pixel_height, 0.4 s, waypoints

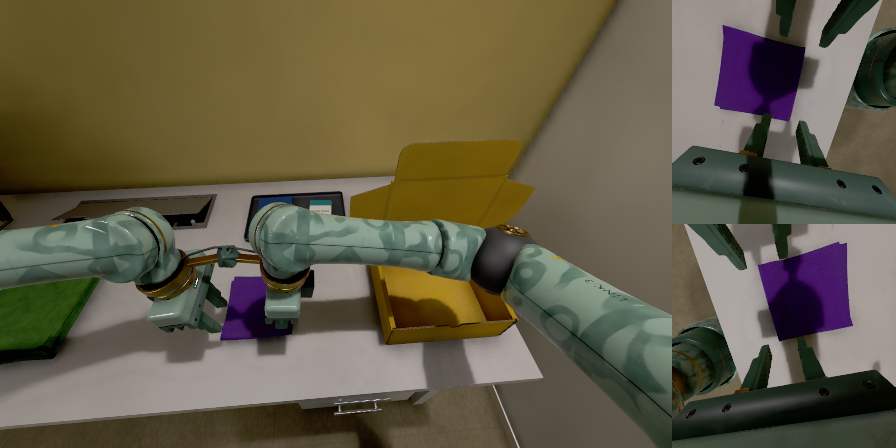R -96 461 207, -17 98 -2, -7 1 100, 36. L -211 458 198, 17 99 0, 8 -1 -100, 36. Base. Head -5 48. Camera 548, 0 74 67, 100 0 0

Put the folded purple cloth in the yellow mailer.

R285328018501499501500 L225333020500500500500 B500500500
